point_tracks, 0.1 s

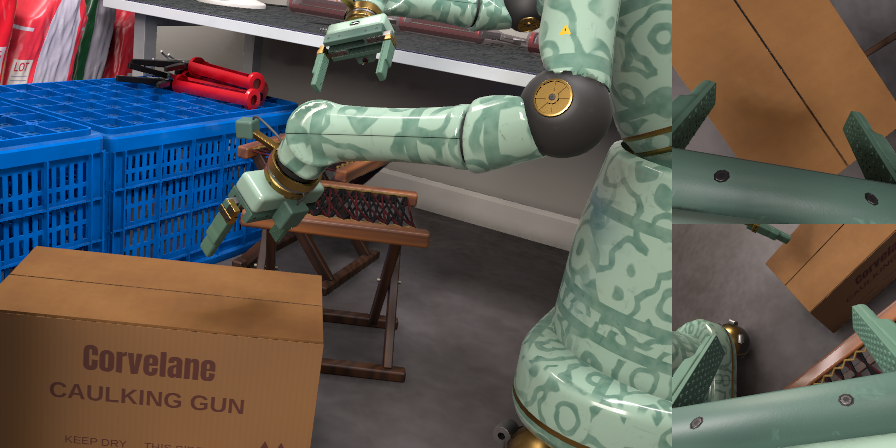R 21 -244 1347, -20 82 -54, -89 8 45, 110. L -122 19 1088, -49 61 61, 69 -15 70, 110. Camera 725, 12 -94 -31
0: (360.6, 27.2, 1.411)
1: (383.2, 70.2, 1.318)
2: (313.5, 83.0, 1.376)
10: (285.1, 179.6, 1.015)
11: (280.1, 229.9, 1.134)
12: (205.8, 245.1, 1.043)

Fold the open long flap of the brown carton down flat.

0: (360.5, 27.4, 1.412)
1: (383.1, 70.4, 1.318)
2: (313.4, 83.2, 1.377)
10: (292.9, 173.0, 1.009)
11: (287.3, 224.2, 1.129)
12: (213.2, 239.2, 1.038)
